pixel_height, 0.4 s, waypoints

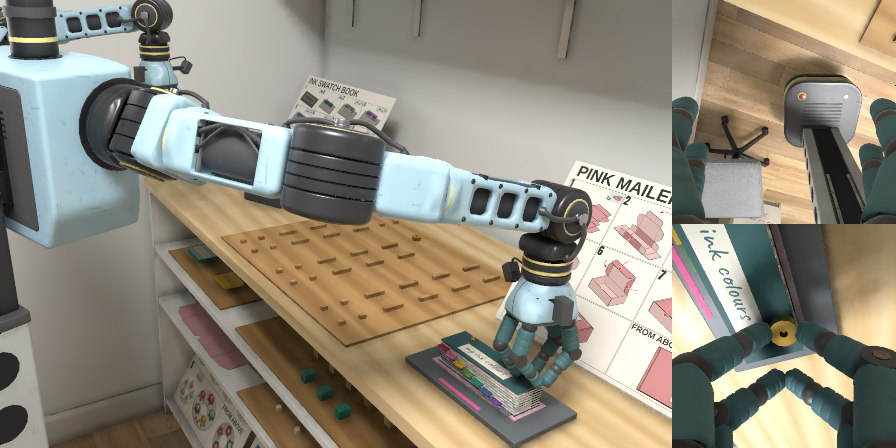R 277 472 702, 2 100 -8, 96 0 26, 14, tips 18 -15 131, 19 15 131, -19 7 127, -19 -6 127. L -363 301 1320, 0 100 0, 79 0 -62, 112, tips 19 66 131, 19 -66 131, -19 -66 131, -19 66 131. Base. Camera 538, 1 36 93, 100 -4 0

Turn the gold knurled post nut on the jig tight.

R530371066500523500486t500509497i500486495m500496498r500504498 L158123237500500500500 B500500500
